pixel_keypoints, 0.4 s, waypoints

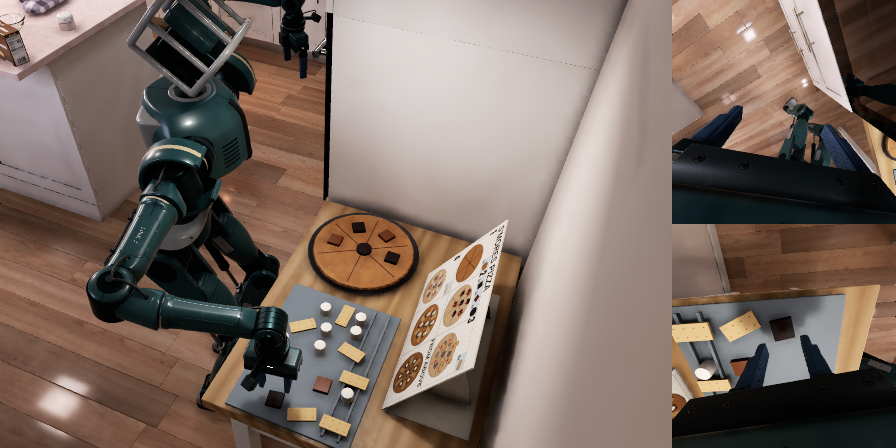R -131 342 1235, -3 71 70, -97 -18 14, 45. L -128 -498 1807, -2 71 70, 45 63 -63, 110. Base. Camera 1176, 3 -71 -70

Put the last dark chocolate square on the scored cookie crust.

R436693499452744499423734499 L457208500 B500500500
